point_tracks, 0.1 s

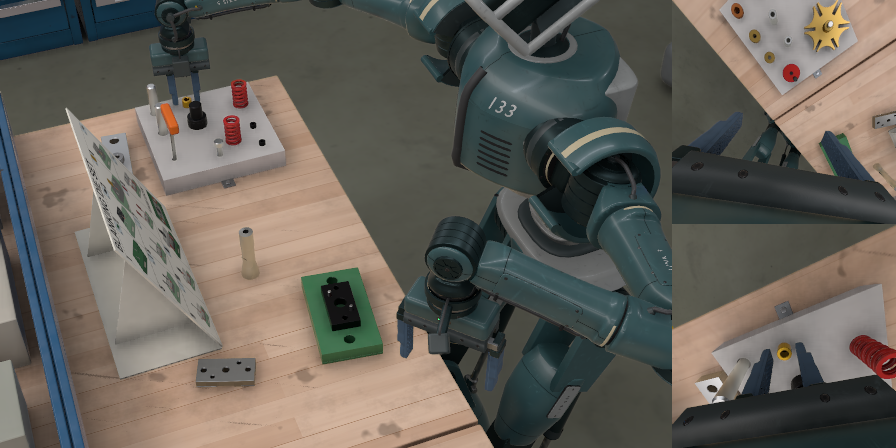R -303 -257 2213, 3 74 67, 98 -15 12, 32. L 147 182 1431, 3 73 68, -88 -31 37, 110. Base. Camera 1343, -3 -74 -67
0: (177.2, 45.2, 2.132)
1: (171.9, 97.3, 2.210)
2: (197.8, 93.8, 2.216)
10: (451.4, 299.4, 1.349)
11: (402.7, 344.6, 1.455)
12: (493.7, 380.1, 1.407)
base: (0.000, 0.000, 0.000)

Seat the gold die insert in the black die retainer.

0: (177.5, 46.5, 2.134)
1: (172.2, 98.5, 2.212)
2: (198.1, 95.0, 2.218)
10: (451.5, 299.4, 1.349)
11: (402.8, 344.6, 1.455)
12: (493.8, 380.1, 1.407)
